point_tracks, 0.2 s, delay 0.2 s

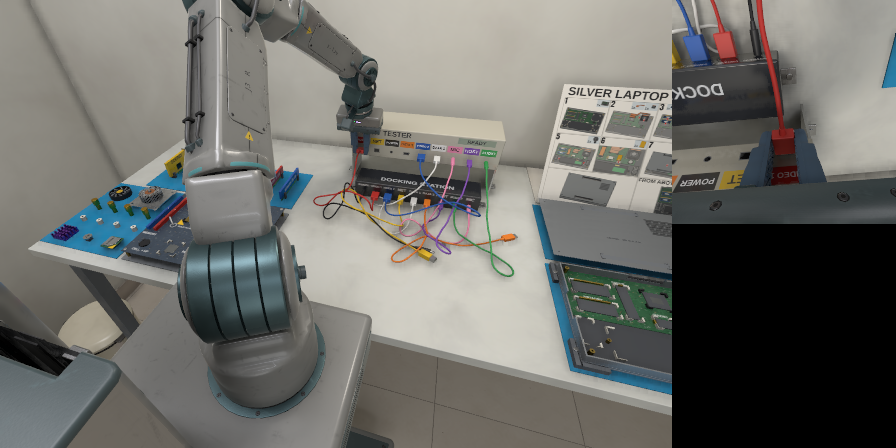R 69 -208 919, 9 59 80, -96 -17 23, 20. Base. Camera 550, -3 -76 -64
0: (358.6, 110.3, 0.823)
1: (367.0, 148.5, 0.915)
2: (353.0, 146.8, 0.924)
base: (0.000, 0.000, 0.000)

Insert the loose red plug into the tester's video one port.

0: (359.4, 111.1, 0.832)
1: (365.0, 145.9, 0.931)
2: (358.0, 145.0, 0.936)
